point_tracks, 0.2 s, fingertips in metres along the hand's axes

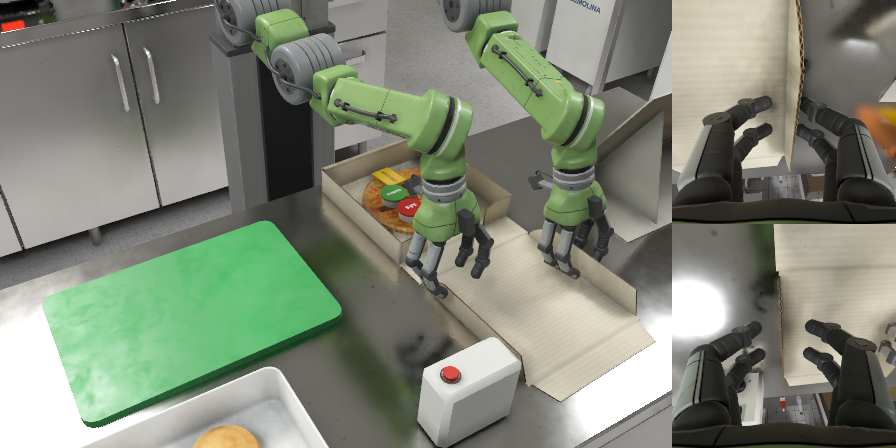R 173 75 1019, 16 80 57, 84 -42 35, 48, tips 18 -32 146, 18 32 147, -18 31 146, -18 -32 146. L 393 59 1115, 20 84 51, 84 -41 34, 28, tips 18 22 147, 18 -21 147, -18 -22 147, -18 22 147. Base. Camera 780, 0 -77 -63
0: (445.2, 207.9, 0.951)
1: (432.7, 283.4, 1.007)
2: (467.7, 263.4, 1.031)
3 thumb: (0.018, -0.032, 0.146)
4 index: (0.018, 0.032, 0.147)
5 middle: (-0.018, 0.031, 0.146)
6 ring: (-0.018, -0.032, 0.146)
10: (573.4, 196.7, 1.053)
11: (585.5, 253.1, 1.123)
12: (564.5, 265.6, 1.106)
13 thumb: (0.018, 0.022, 0.147)
14 index: (0.018, -0.021, 0.147)
15 middle: (-0.018, -0.022, 0.147)
16 ring: (-0.018, 0.022, 0.147)
base: (0.000, 0.000, 0.000)

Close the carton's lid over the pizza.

0: (431.8, 213.7, 0.934)
1: (423.4, 289.6, 0.992)
2: (460.0, 268.7, 1.013)
3 thumb: (0.018, -0.031, 0.146)
5 middle: (-0.018, 0.032, 0.146)
6 ring: (-0.018, -0.031, 0.146)
10: (574.7, 196.7, 1.055)
11: (585.4, 254.5, 1.122)
12: (568.3, 264.7, 1.108)
13 thumb: (0.018, 0.017, 0.147)
14 index: (0.018, -0.016, 0.147)
15 middle: (-0.018, -0.017, 0.147)
16 ring: (-0.018, 0.017, 0.147)
